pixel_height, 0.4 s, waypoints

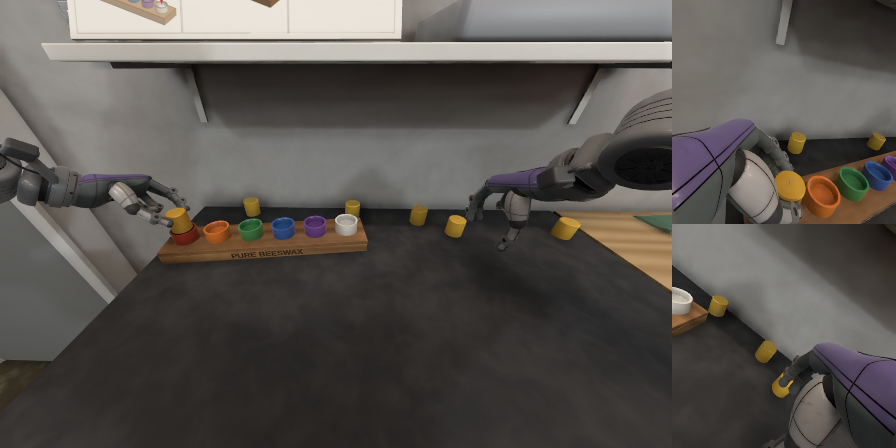R 275 240 329, 0 100 8, -8 -8 99, 65, tips 15 6 124, 24 87 125, 7 86 125, -10 41 66. L -328 244 383, 71 71 -3, -4 0 -100, 32, tips 15 -22 124, 23 -69 126, 6 -69 125, -10 -43 56. Base. Head 0 35. Camera 336, 0 57 82, 100 0 0

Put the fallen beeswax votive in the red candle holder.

R486227096500500500499t500500500i500499500m500500500r500500500 L175216084500500500485t502485497i499507499m499508498r500500500 B500500500
